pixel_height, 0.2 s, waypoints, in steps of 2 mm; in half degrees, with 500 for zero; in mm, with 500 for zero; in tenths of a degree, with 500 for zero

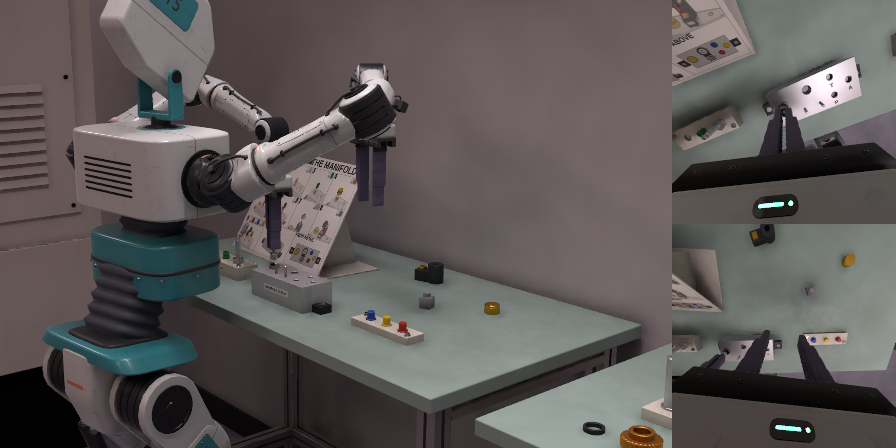R 75 398 2026, 0 100 0, 48 0 -88, 52. L -143 522 2119, 0 100 0, 40 0 -91, 7. Base. Camera 1462, 0 22 98, 100 0 0

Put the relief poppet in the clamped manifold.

R369197532 L273243469500500500493 B500500500
